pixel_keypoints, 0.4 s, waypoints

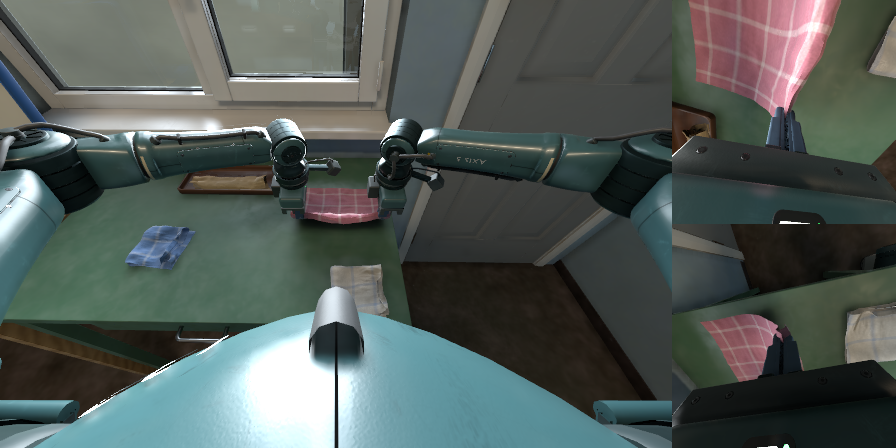R 112 -26 584, 0 54 84, 0 84 -54, 2. L -89 -27 587, -1 54 84, 1 84 -54, 2. Base. Head 0 50. Camera 1269, 0 -65 -76

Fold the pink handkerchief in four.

R560453408548496428549513419 L452452410460512420461495429 B500500500
